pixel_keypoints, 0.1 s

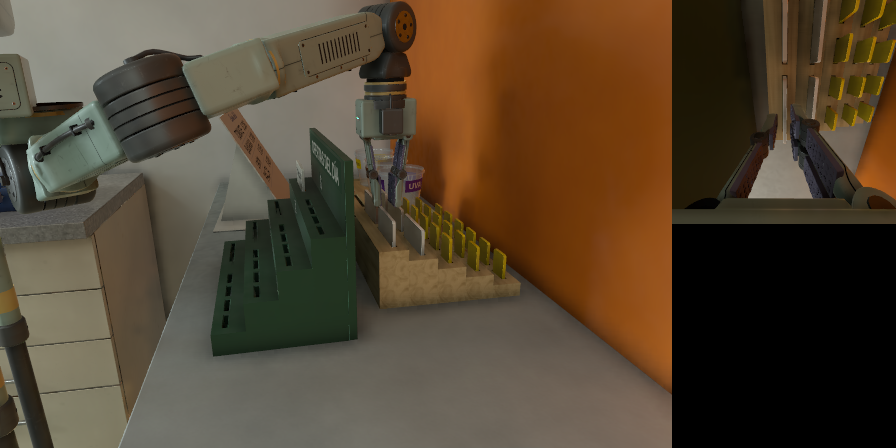R 79 -48 790, 3 95 30, 99 -7 12, 16. Base. Camera 359, -4 -95 -30

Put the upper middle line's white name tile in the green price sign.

R548346502 B500500500
